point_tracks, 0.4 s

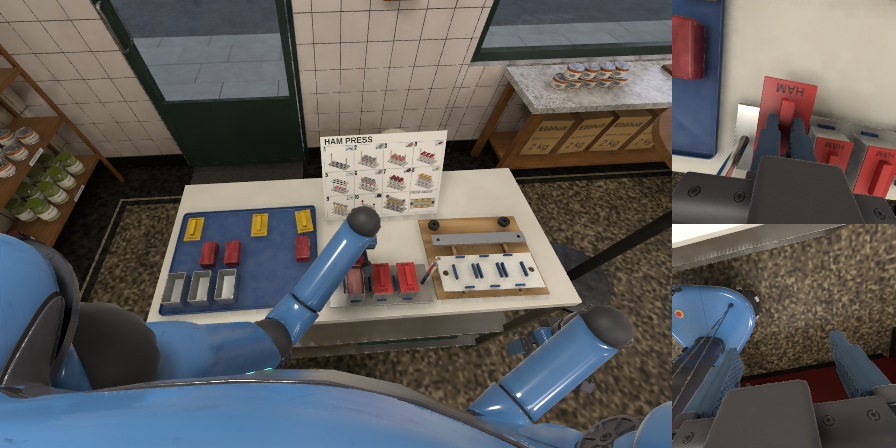R 490 309 708, 0 55 84, 100 -4 3, 94. L 53 72 848, -4 34 94, 100 -2 5, 13. Base. Camera 1744, 0 -54 -84
0: (564.9, 337.1, 0.608)
1: (509.7, 348.4, 0.707)
2: (554.6, 346.1, 0.710)
10: (357.5, 235.3, 0.736)
11: (358.5, 247.1, 0.849)
12: (347.4, 247.4, 0.848)
base: (0.000, 0.000, 0.000)

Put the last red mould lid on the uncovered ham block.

0: (564.9, 337.3, 0.607)
1: (509.6, 348.5, 0.706)
2: (554.6, 346.2, 0.709)
10: (361.5, 262.9, 0.722)
11: (361.4, 270.0, 0.836)
12: (352.6, 270.4, 0.835)
